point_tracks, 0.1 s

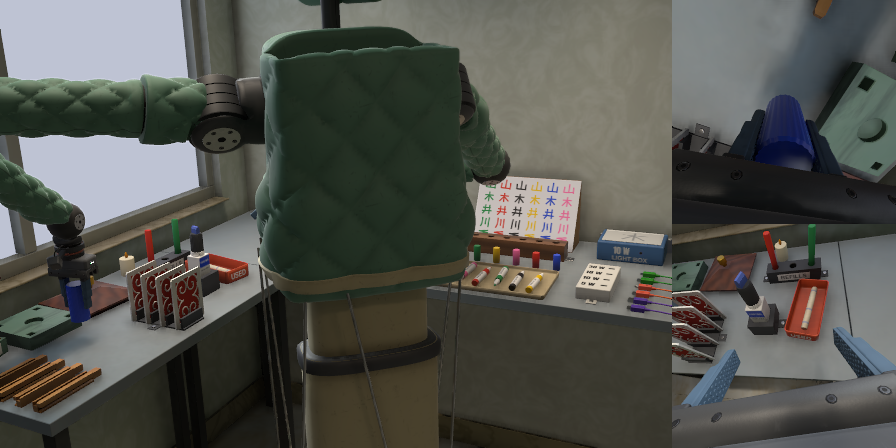R -204 -43 2109, -70 60 38, 26 -28 92, 110. L -633 193 1837, 5 96 28, -95 -4 30, 45. Base. Camera 771, -5 -96 -28
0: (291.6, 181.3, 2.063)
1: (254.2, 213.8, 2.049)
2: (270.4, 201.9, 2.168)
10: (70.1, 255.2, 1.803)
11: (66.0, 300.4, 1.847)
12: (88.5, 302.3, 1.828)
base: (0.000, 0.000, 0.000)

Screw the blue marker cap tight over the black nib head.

0: (291.7, 181.3, 2.062)
1: (254.3, 213.8, 2.048)
2: (270.5, 201.9, 2.168)
10: (66.9, 234.9, 1.788)
11: (63.8, 281.7, 1.826)
12: (84.6, 282.1, 1.817)
